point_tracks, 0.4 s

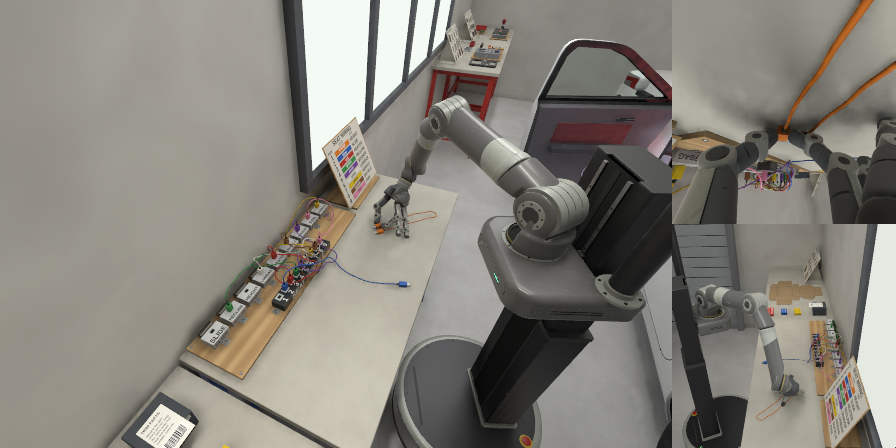R 195 -9 1435, -49 86 18, 64 49 -59, 12, tips 0 -20 175, 30 120 161, 0 15 177, -30 113 166. Base. Camera 951, -1 -76 -65
0: (394.9, 196.7, 1.413)
1: (377.7, 219.2, 1.444)
2: (383.2, 222.9, 1.425)
3: (0.000, -0.020, 0.175)
4: (0.030, 0.120, 0.161)
5: (0.000, 0.015, 0.177)
6: (-0.030, 0.113, 0.166)
base: (0.000, 0.000, 0.000)

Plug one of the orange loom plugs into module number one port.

0: (395.1, 194.5, 1.405)
1: (378.7, 217.7, 1.433)
2: (382.1, 220.1, 1.421)
3: (0.000, -0.007, 0.170)
4: (0.030, 0.111, 0.168)
5: (0.000, -0.002, 0.169)
6: (-0.030, 0.100, 0.174)
